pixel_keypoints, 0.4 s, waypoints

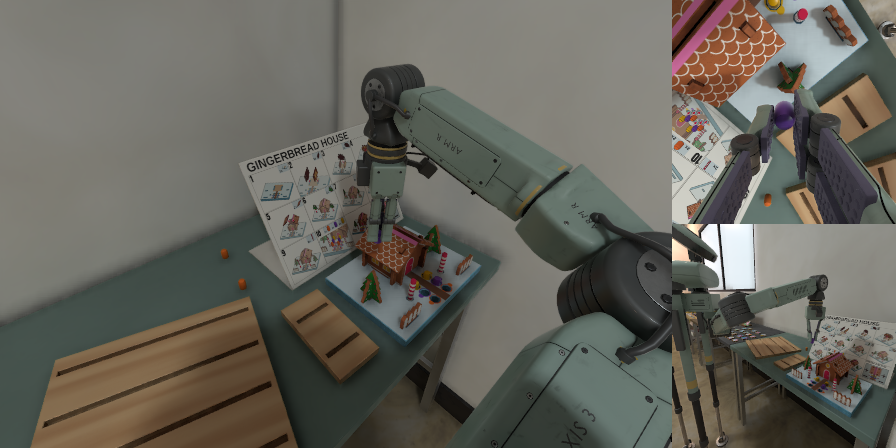R 82 9 587, 0 82 58, 2 58 -82, 15. Base. Camera 539, 0 -82 -57

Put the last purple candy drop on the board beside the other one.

R596452542584524532587538542 B500500500
